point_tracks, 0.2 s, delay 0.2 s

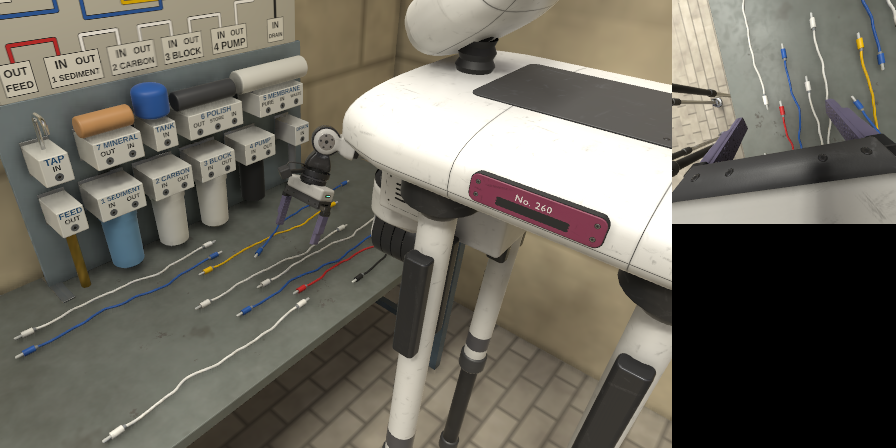R -93 13 1206, -31 92 24, -73 -39 56, 110. Base. Camera 855, 3 -83 -55
0: (311.4, 181.4, 1.178)
1: (315.4, 239.4, 1.169)
2: (278.3, 217.9, 1.242)
base: (0.000, 0.000, 0.000)

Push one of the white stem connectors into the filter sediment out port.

0: (311.8, 181.4, 1.177)
1: (315.7, 239.4, 1.169)
2: (278.6, 217.8, 1.242)
base: (0.009, 0.008, -0.007)
